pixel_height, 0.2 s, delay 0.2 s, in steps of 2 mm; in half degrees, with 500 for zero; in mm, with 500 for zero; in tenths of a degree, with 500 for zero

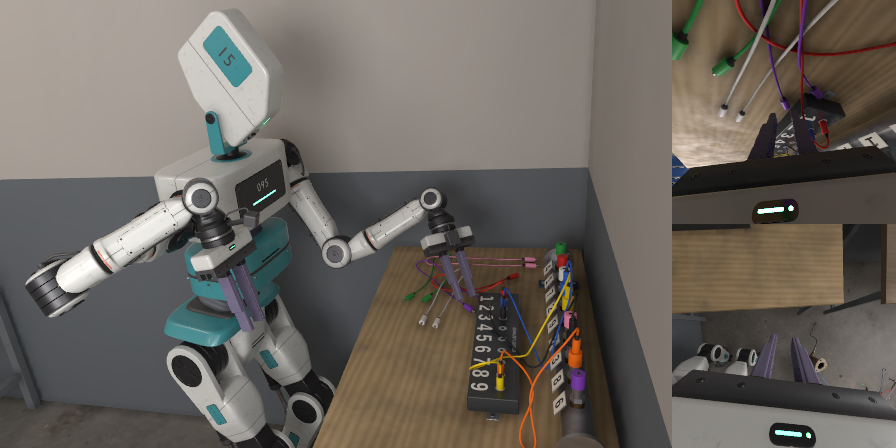R -230 610 1025, 22 97 -11, -45 0 -89, 27. L 241 810 1387, 19 80 -57, 95 0 31, 27. Base. Camera 1659, -4 39 92, 99 11 0

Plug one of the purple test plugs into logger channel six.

L464302411500484500500 B500500500
